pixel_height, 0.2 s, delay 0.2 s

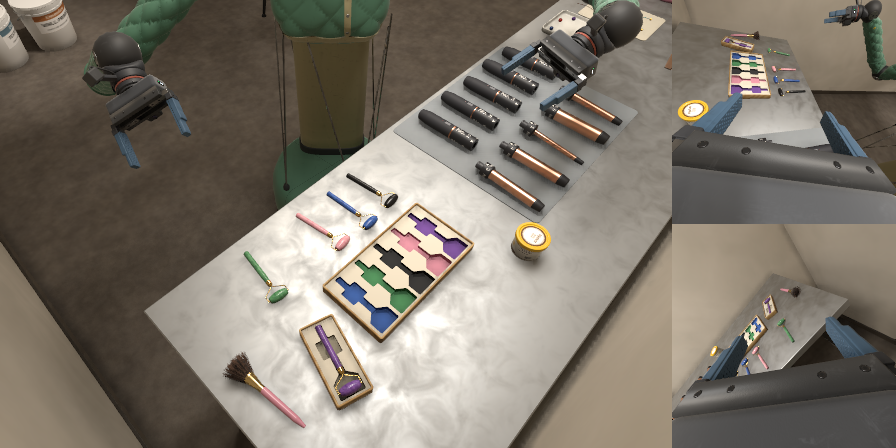R -334 613 618, 45 37 -81, -86 42 -28, 110. L 386 590 766, -83 39 -40, -45 -3 89, 110. Camera 835, 0 81 58, 100 0 0

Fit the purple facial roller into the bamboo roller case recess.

R160147221500500501492 L525084245
